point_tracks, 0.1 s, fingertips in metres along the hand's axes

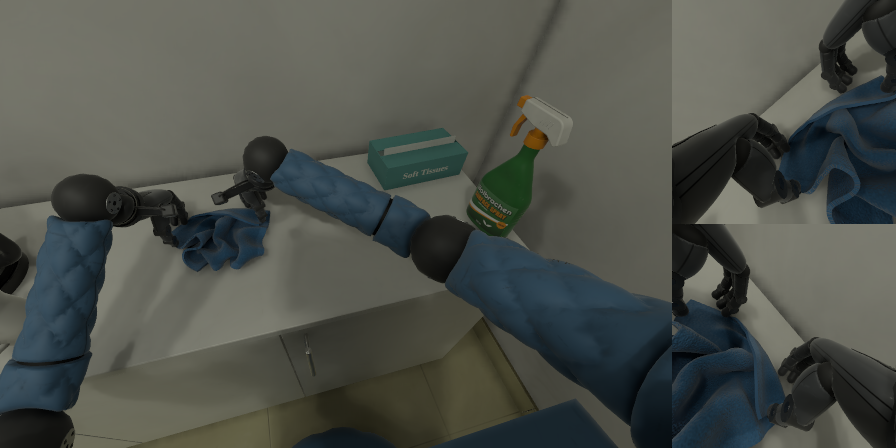R -182 -35 647, 0 65 76, -56 -63 54, 42, tips 17 18 124, 26 76 124, 6 76 125, -15 76 121. L -341 13 606, 0 65 76, 17 75 -64, 42, tips 17 -18 123, 26 -76 124, 6 -76 124, -15 -77 121. Camera 489, 0 -65 -76
0: (242.0, 165.2, 0.555)
1: (260.7, 216.1, 0.630)
2: (249.7, 199.6, 0.664)
3 thumb: (0.017, 0.018, 0.124)
4 index: (0.026, 0.076, 0.124)
5 middle: (0.006, 0.076, 0.125)
6 ring: (-0.015, 0.076, 0.121)
10: (146.5, 187.1, 0.515)
11: (172.2, 240.6, 0.586)
12: (177.7, 218.4, 0.626)
13 thumb: (0.017, -0.018, 0.123)
14 index: (0.026, -0.076, 0.124)
15 middle: (0.006, -0.076, 0.124)
16 ring: (-0.015, -0.077, 0.121)

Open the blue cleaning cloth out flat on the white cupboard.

0: (242.4, 166.3, 0.557)
1: (261.1, 217.0, 0.632)
2: (249.9, 200.2, 0.666)
3 thumb: (0.017, 0.017, 0.123)
6 ring: (-0.016, 0.076, 0.121)
10: (147.1, 187.8, 0.516)
11: (172.6, 241.2, 0.587)
12: (178.1, 218.9, 0.627)
13 thumb: (0.017, -0.017, 0.124)
15 middle: (0.006, -0.077, 0.124)
16 ring: (-0.016, -0.077, 0.121)
